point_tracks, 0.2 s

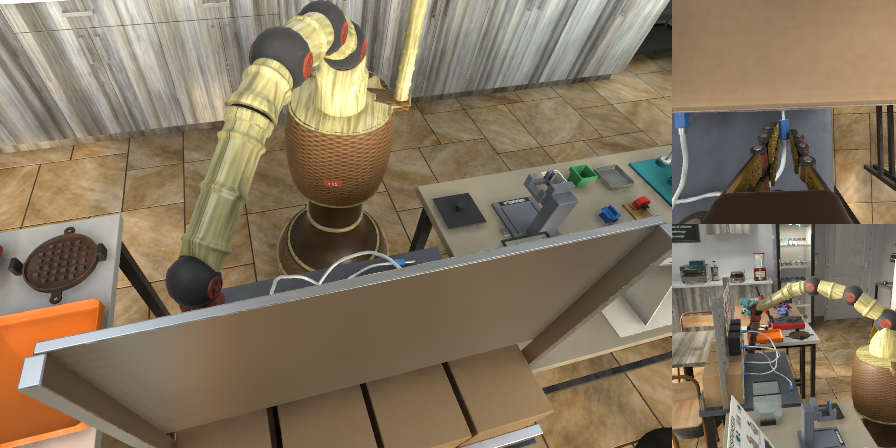R -219 297 790, 1 76 65, -97 17 -19, 16. Base. Camera 876, 4 -62 -78
0: (214.4, 336.5, 0.711)
1: (235.8, 368.0, 0.793)
2: (217.8, 372.3, 0.787)
base: (0.000, 0.000, 0.000)

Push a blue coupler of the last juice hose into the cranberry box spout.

0: (214.5, 340.1, 0.707)
1: (231.9, 373.0, 0.787)
2: (221.8, 375.4, 0.783)
